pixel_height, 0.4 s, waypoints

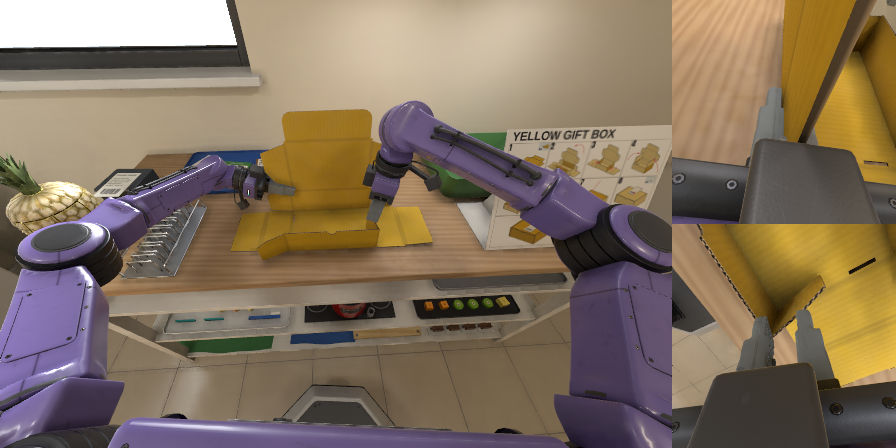R 93 385 386, -13 99 0, 28 3 96, 22. L -131 419 515, 96 27 0, 0 0 -100, 6. Base. Head 2 48. Camera 500, 0 74 67, 100 0 0

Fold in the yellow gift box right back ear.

R389205121495537522491 L290188081500499500494 B500500500
